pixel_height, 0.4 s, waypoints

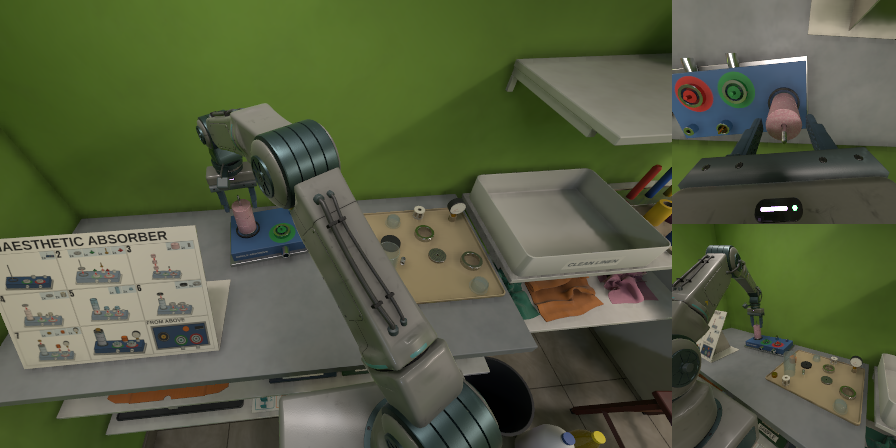R -256 575 603, -1 100 0, -97 -1 -23, 61. Base. Camera 723, 0 73 68, 100 0 0

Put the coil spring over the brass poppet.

R243189204500505500500 B500500500
